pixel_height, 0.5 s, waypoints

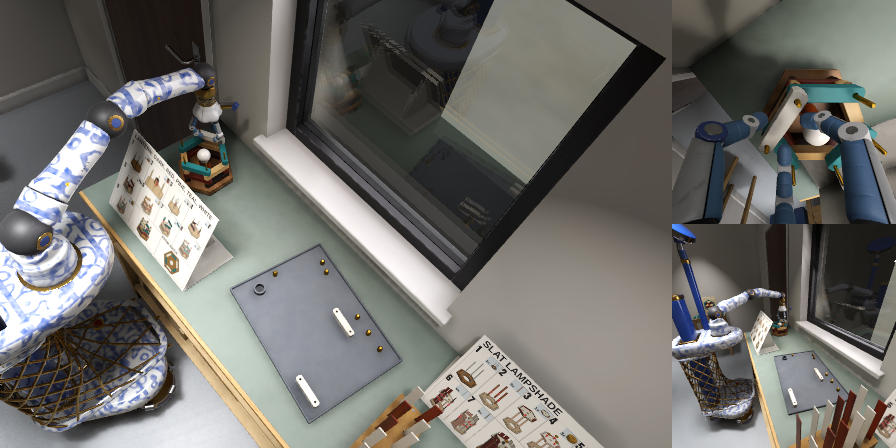R -244 1272 1152, 0 100 1, -24 1 -97, 43, tips 0 -30 147, 25 15 146, -25 15 146. Base. Camera 1423, 13 83 54, 99 -15 0

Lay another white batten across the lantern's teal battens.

R224147181500439500501t500500500i500501500m500500500 B500500500
